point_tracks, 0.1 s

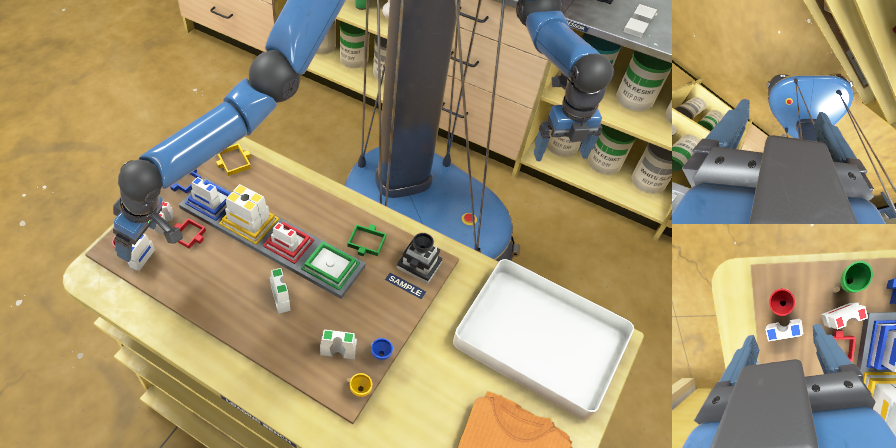R -408 29 1356, -28 47 84, 41 -73 55, 79. L 502 -160 1472, 1 60 80, -100 7 -4, 94. Base. Camera 1188, 0 -60 -80
0: (137.7, 208.7, 1.255)
1: (121.8, 255.6, 1.329)
2: (149.6, 219.8, 1.383)
10: (576.0, 111.1, 1.376)
11: (535.4, 152.5, 1.469)
12: (585.8, 149.4, 1.474)
base: (0.000, 0.000, 0.000)

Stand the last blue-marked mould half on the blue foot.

0: (139.1, 212.2, 1.265)
1: (123.2, 258.7, 1.338)
2: (150.8, 223.2, 1.392)
10: (576.0, 111.1, 1.376)
11: (535.5, 152.4, 1.469)
12: (585.8, 149.3, 1.474)
